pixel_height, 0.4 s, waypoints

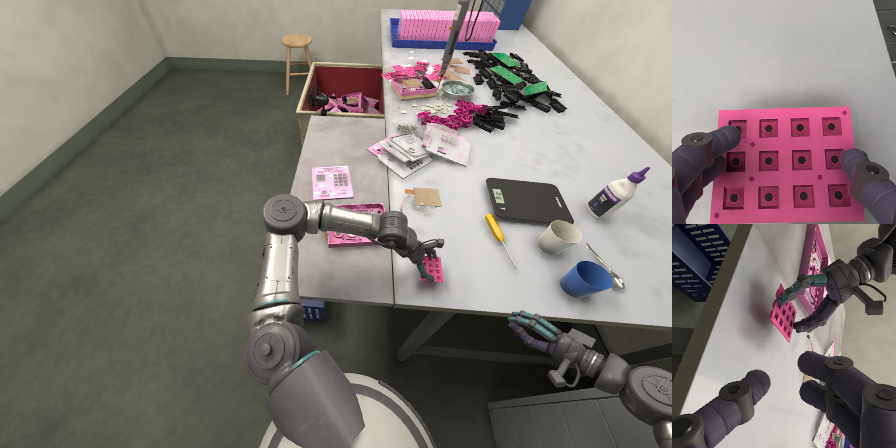R 334 497 149, -59 41 70, -26 -91 31, 12, tips 0 -12 96, 8 12 97, -8 12 97. L 231 567 306, 66 74 -8, -21 8 -97, 49, tips 0 32 97, 8 -25 97, -8 -32 97. Camera 611, 0 79 61, 100 0 0

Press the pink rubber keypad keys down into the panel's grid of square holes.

R515322115500500500501t500500500i500501500m500499500 L418251059500476500484t500496500i500500500m500506500
